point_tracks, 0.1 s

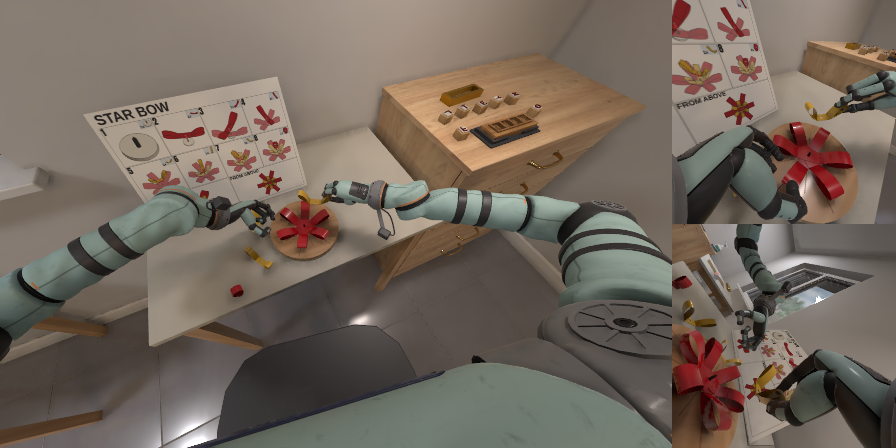R -18 -68 566, -56 5 83, -77 -39 -50, 3, tips 13 27 104, 13 50 105, 5 37 58. L -155 4 551, 71 55 44, -2 64 -77, 18, tips 14 -18 90, 14 -61 92, 5 -36 63. Base. Camera 553, 3 -54 -84
0: (358.9, 187.5, 0.467)
1: (331.6, 198.1, 0.572)
2: (324.3, 193.9, 0.560)
3: (0.013, 0.027, 0.104)
4: (0.013, 0.050, 0.105)
5: (0.005, 0.037, 0.058)
10: (227.2, 195.0, 0.498)
11: (270.2, 229.8, 0.536)
12: (273.9, 219.8, 0.565)
13: (0.014, -0.018, 0.090)
14: (0.014, -0.061, 0.092)
15: (0.005, -0.036, 0.063)
base: (0.000, 0.000, 0.000)

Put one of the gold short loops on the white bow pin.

0: (358.2, 183.4, 0.473)
1: (328.1, 197.6, 0.572)
2: (321.8, 194.7, 0.561)
3: (0.013, 0.032, 0.103)
4: (0.014, 0.046, 0.104)
10: (216.2, 199.2, 0.488)
11: (263.1, 231.4, 0.529)
12: (265.4, 222.1, 0.559)
15: (0.005, -0.037, 0.062)
